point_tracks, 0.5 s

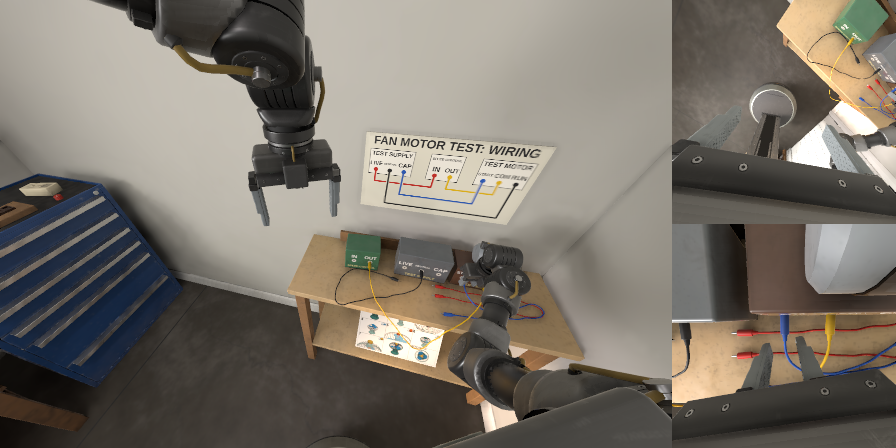R 478 212 812, 2 56 83, 100 3 -4, 32. L -64 -20 401, 0 76 65, 98 -14 17, 110. Camera 771, 0 -76 -65
0: (484.5, 268.7, 0.713)
1: (459.4, 281.3, 0.814)
2: (474.2, 281.9, 0.811)
10: (290.7, 146.1, 0.323)
11: (334.7, 207.3, 0.412)
12: (261.9, 217.0, 0.390)

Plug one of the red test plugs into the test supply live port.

0: (488.5, 270.4, 0.713)
1: (461.8, 287.5, 0.799)
2: (470.0, 281.3, 0.818)
10: (290.7, 146.0, 0.324)
11: (334.7, 207.1, 0.412)
12: (261.9, 216.9, 0.390)
